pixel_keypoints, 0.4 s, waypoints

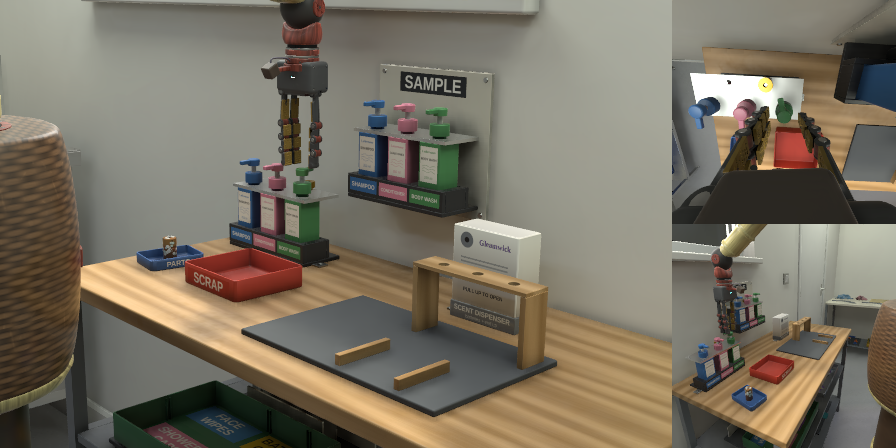R -64 -131 1857, -1 97 24, 74 17 -65, 46. Base. Camera 517, 1 -97 -23

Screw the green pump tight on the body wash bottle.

R466309501448402491482403510 B500500500
